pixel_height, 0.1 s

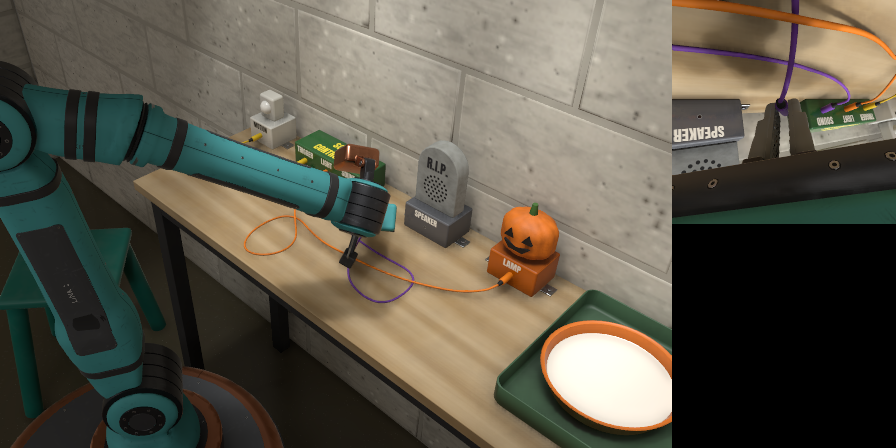R 61 818 1064, 10 68 73, -99 -1 15, 11. Camera 871, 0 61 79, 100 0 0

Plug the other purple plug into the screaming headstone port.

R379224051499522499489
